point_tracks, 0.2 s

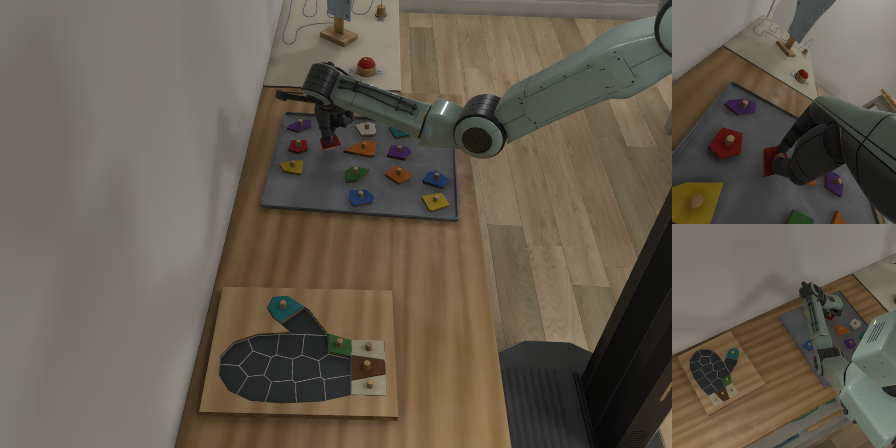R -14 -218 1639, -1 70 72, 29 -68 67, 0, tips 19 42 148, 21 70 150, 8 53 86, -13 49 76. Base. Camera 1046, 1 -72 -70
0: (329.4, 92.8, 1.553)
1: (327.9, 136.4, 1.632)
2: (330.4, 131.5, 1.646)
3: (0.019, 0.042, 0.148)
4: (0.021, 0.070, 0.150)
5: (0.008, 0.053, 0.086)
6: (-0.013, 0.049, 0.076)
base: (0.000, 0.000, 0.000)

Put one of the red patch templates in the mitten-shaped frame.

0: (330.0, 98.6, 1.523)
1: (329.4, 142.9, 1.601)
2: (330.6, 137.7, 1.615)
3: (0.020, 0.044, 0.148)
4: (0.021, 0.069, 0.149)
